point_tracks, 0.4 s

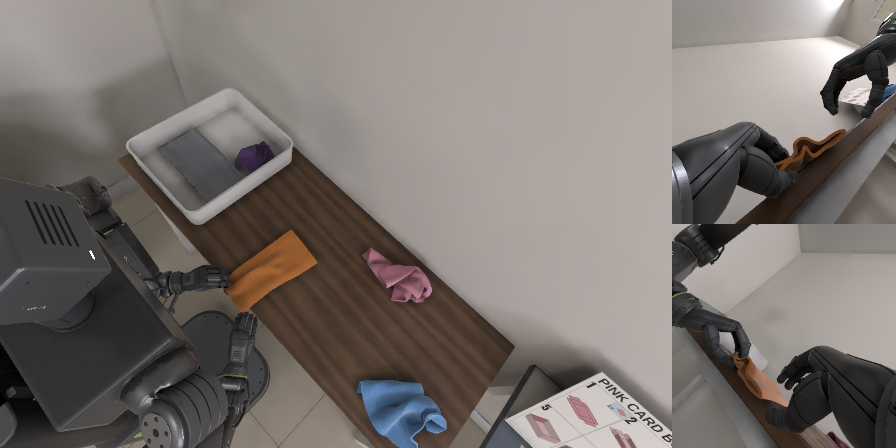R -261 275 961, -1 -45 89, 15 -88 -44, 31, tips 13 18 104, 18 61 105, 4 62 105, -10 62 102, -23 64 92. L -327 177 1016, 81 16 57, -58 42 70, 4, tips 14 -33 103, 17 -50 105, 3 -49 105, -10 -45 103, -23 -46 92. Base. Camera 1828, 13 -45 -89
0: (230.7, 355.0, 0.854)
1: (241.5, 327.9, 0.973)
2: (242.0, 314.1, 0.950)
3: (0.013, 0.018, 0.104)
4: (0.018, 0.061, 0.105)
5: (0.004, 0.062, 0.105)
6: (-0.010, 0.062, 0.102)
7: (-0.023, 0.064, 0.092)
10: (181.5, 280.3, 0.948)
11: (223.1, 284.1, 1.025)
12: (225.9, 281.6, 1.008)
13: (0.014, -0.033, 0.103)
14: (0.017, -0.050, 0.105)
15: (0.003, -0.049, 0.105)
16: (-0.010, -0.045, 0.103)
17: (-0.023, -0.046, 0.092)
base: (0.000, 0.000, 0.000)

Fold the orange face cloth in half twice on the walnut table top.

0: (227.9, 354.1, 0.873)
1: (240.0, 325.1, 0.989)
2: (240.5, 312.1, 0.962)
3: (0.013, 0.017, 0.104)
4: (0.018, 0.062, 0.105)
6: (-0.011, 0.063, 0.102)
10: (181.8, 280.1, 0.949)
11: (223.6, 283.6, 1.024)
12: (226.0, 281.6, 1.010)
13: (0.014, -0.044, 0.099)
14: (0.017, -0.042, 0.102)
15: (0.003, -0.045, 0.104)
16: (-0.010, -0.045, 0.102)
